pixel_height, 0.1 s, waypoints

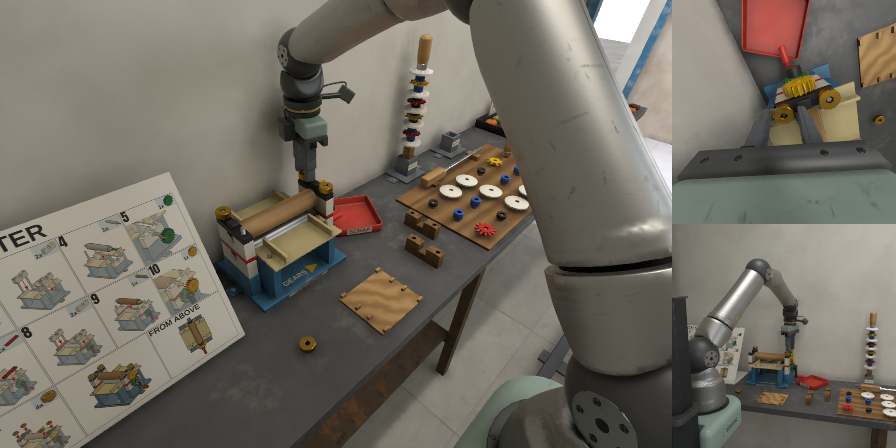R -54 392 671, 0 100 0, 48 0 -88, 36. Base. Camera 569, 1 62 78, 100 -2 0

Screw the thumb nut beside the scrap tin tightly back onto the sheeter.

R304169177500425500500 B500500500
